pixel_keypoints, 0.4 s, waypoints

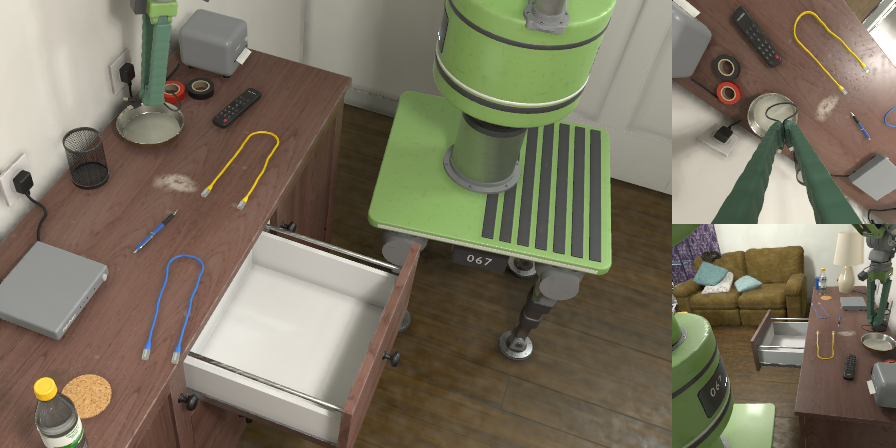R -365 -260 1556, -21 71 67, 46 68 -58, 0. Camera 1336, 7 -67 -74

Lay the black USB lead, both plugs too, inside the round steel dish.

R311246533306316531308325531
